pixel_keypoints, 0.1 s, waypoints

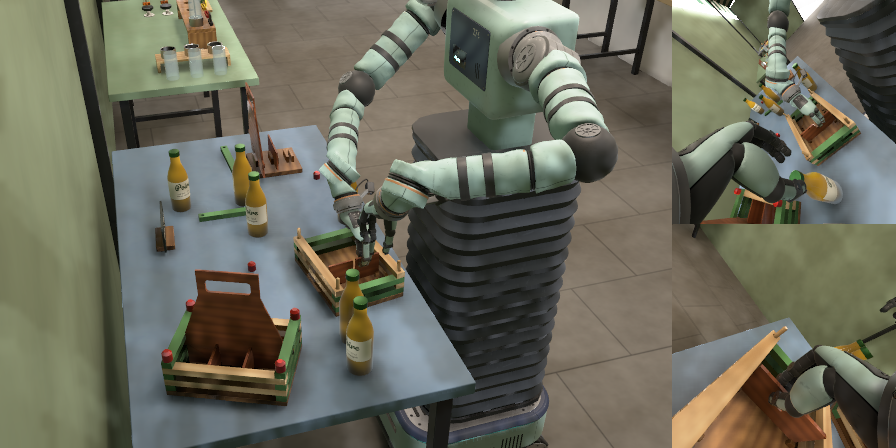R 60 81 1633, 0 88 47, 42 43 -80, 0, tips 13 31 104, 18 43 106, 4 44 106. L 79 34 1377, 1 84 54, 54 46 -71, 34, tips 13 -16 105, 18 -62 106, 4 -63 106. Base. Camera 1019, -1 -84 -54

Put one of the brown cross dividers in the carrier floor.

R527485502524553502528559502t502515495i499491496m500494497 L543443500550537499532514502t500500500i500500500m500500500
